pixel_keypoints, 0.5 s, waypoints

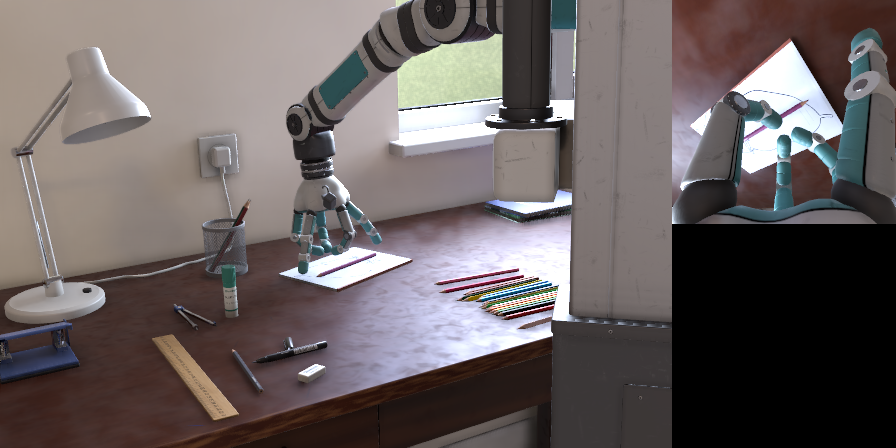R -12 57 1590, 14 97 21, -72 -5 69, 18, tips 0 -17 132, 101 -32 139, 10 14 132, -10 14 133, -99 -32 140. Camera 504, -4 -97 -26

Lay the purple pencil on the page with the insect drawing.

R503390454525489448499487462t500486500i513496489m508512500r492511500l487496490
